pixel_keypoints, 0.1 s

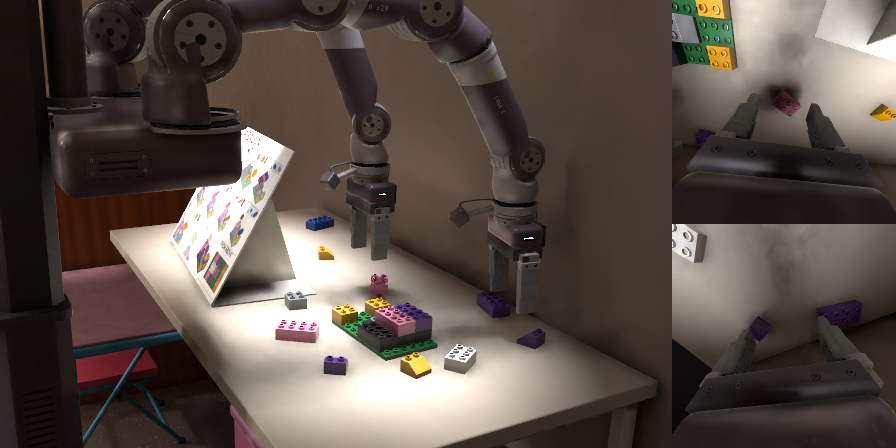R 280 112 1164, 3 96 28, -22 -26 94, 86. L 59 41 1312, -1 96 27, -42 -24 87, 67. Base. Camera 481, 2 -96 -27

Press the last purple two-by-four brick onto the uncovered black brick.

R658486536672607538644574535 L527425541516510539535529540 B500500500
